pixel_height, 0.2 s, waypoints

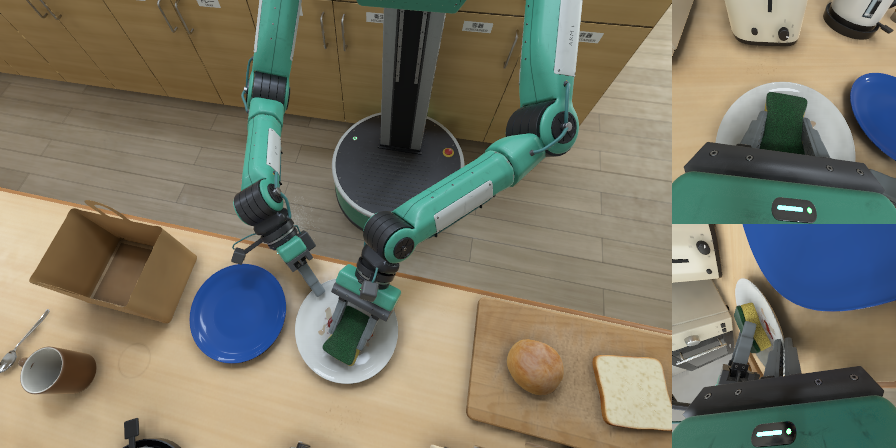R -106 748 202, 47 60 -65, -36 80 49, 4. L -44 735 110, -39 63 -68, -87 0 49, 49. Camera 771, -8 91 42, 100 9 0

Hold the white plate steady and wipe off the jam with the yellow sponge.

R316288022501500501496 L340330036500500500499
